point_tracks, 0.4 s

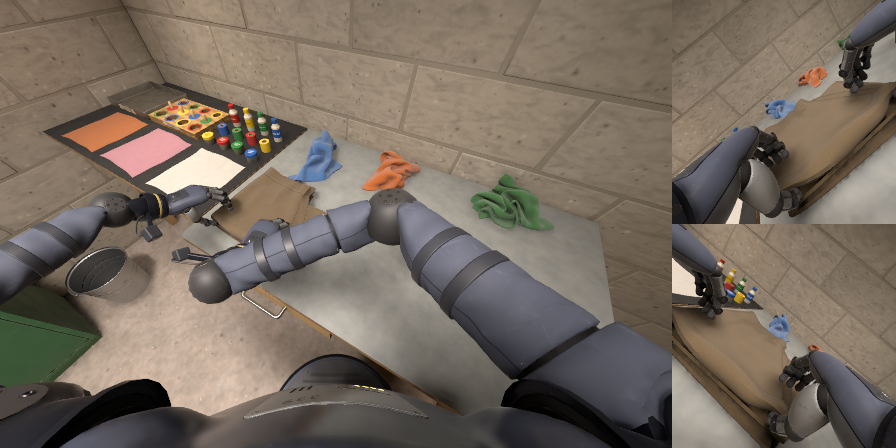R -163 48 582, 10 29 95, 29 -92 25, 45, tips 15 17 124, 21 77 125, 4 76 125, -12 77 122, -27 79 109. L -332 -28 642, 24 37 89, -63 76 -15, 45, tips 15 -17 124, 21 -77 125, 4 -76 125, -12 -77 121, -27 -79 110. Base. Head 0 53. Camera 1364, 0 -61 -80
0: (251.0, 229.6, 0.468)
1: (267.5, 253.5, 0.574)
2: (276.6, 230.0, 0.590)
3: (0.015, 0.017, 0.124)
4: (0.021, 0.077, 0.125)
5: (0.004, 0.076, 0.125)
6: (-0.012, 0.077, 0.122)
7: (-0.027, 0.079, 0.109)
10: (183.6, 192.5, 0.535)
11: (211.1, 221.9, 0.638)
12: (227.0, 204.8, 0.647)
13: (0.015, -0.017, 0.124)
14: (0.021, -0.077, 0.125)
15: (0.004, -0.076, 0.125)
16: (-0.012, -0.077, 0.121)
17: (-0.027, -0.079, 0.110)
base: (0.000, 0.000, 0.000)
head: (0.000, 0.919)

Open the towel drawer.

0: (244.2, 215.3, 0.431)
1: (261.6, 245.4, 0.535)
2: (272.0, 220.8, 0.553)
3: (0.015, 0.017, 0.125)
10: (173.0, 176.2, 0.497)
11: (202.5, 211.7, 0.597)
12: (220.2, 193.9, 0.610)
15: (0.004, -0.077, 0.125)
16: (-0.012, -0.077, 0.122)
17: (-0.027, -0.079, 0.109)
head: (-0.001, 0.919)
